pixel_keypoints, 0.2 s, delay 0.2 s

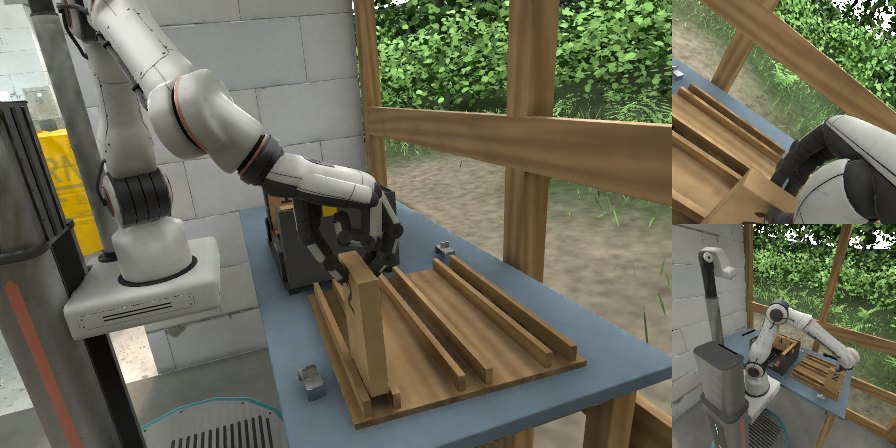R 28 60 594, 26 90 35, 94 -32 13, 24, tips 21 44 176, 34 89 178, 9 90 177, -14 59 81, -31 59 74. Base. Camera 475, -11 -94 -32

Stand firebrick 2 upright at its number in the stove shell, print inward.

R486339561498459560516450561t503531488i498483494m499486494r499502498l500501498
